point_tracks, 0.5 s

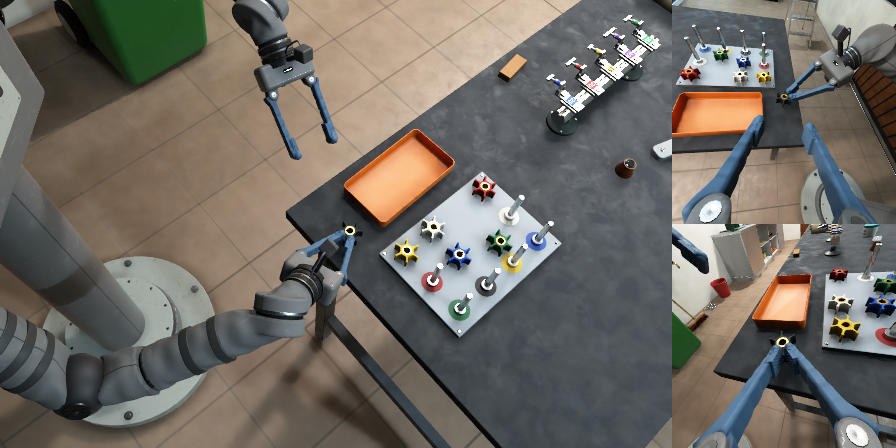R 14 33 1109, 41 -43 80, 87 46 -20, 3. L -44 -151 1081, 35 89 29, -87 43 -26, 60. Camera 1846, 4 -45 -89
0: (314.8, 271.8, 1.013)
1: (337.2, 237.7, 1.112)
2: (347.5, 243.2, 1.107)
10: (287.4, 80.6, 1.047)
11: (292.6, 150.8, 1.071)
12: (330.1, 134.1, 1.092)

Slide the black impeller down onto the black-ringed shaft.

0: (315.3, 267.7, 0.996)
1: (338.6, 233.7, 1.094)
2: (347.8, 238.7, 1.090)
10: (287.4, 80.8, 1.047)
11: (292.6, 150.9, 1.071)
12: (330.1, 134.2, 1.092)
